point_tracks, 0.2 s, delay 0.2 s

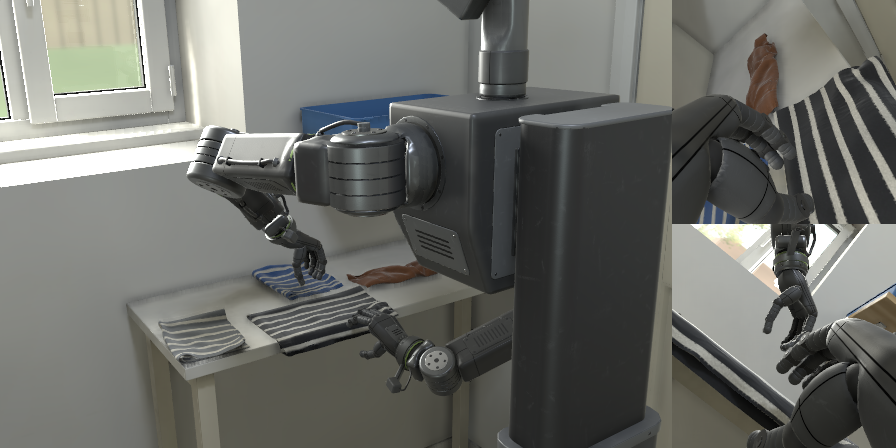R 45 226 1430, -57 29 77, -35 -93 9, 50, tips 13 8 104, 18 71 105, 3 70 105, -11 71 102, -24 72 92. L -55 112 1513, 7 95 31, -73 26 -63, 30, tips 12 -18 104, 18 -60 105, 3 -61 106, -10 -61 103, -24 -62 92. Base. Camera 1420, -3 -96 -29
0: (396.2, 326.6, 1.338)
1: (363.7, 354.0, 1.427)
2: (351.5, 320.6, 1.434)
3: (0.013, 0.008, 0.104)
4: (0.018, 0.071, 0.105)
5: (0.003, 0.070, 0.105)
6: (-0.011, 0.071, 0.102)
7: (-0.024, 0.072, 0.092)
10: (304.4, 222.0, 1.475)
11: (299.8, 280.0, 1.497)
12: (317.7, 272.8, 1.528)
13: (0.012, -0.018, 0.104)
14: (0.018, -0.060, 0.105)
15: (0.003, -0.061, 0.106)
16: (-0.010, -0.061, 0.103)
17: (-0.024, -0.062, 0.092)
base: (0.000, 0.000, 0.000)

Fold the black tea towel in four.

0: (396.1, 326.9, 1.338)
1: (363.7, 354.3, 1.427)
2: (351.4, 320.8, 1.434)
3: (0.013, 0.009, 0.104)
4: (0.018, 0.070, 0.105)
10: (305.3, 228.9, 1.493)
11: (299.3, 286.1, 1.514)
12: (317.5, 279.5, 1.545)
14: (0.018, -0.059, 0.105)
15: (0.003, -0.060, 0.105)
16: (-0.010, -0.061, 0.102)
17: (-0.023, -0.062, 0.092)
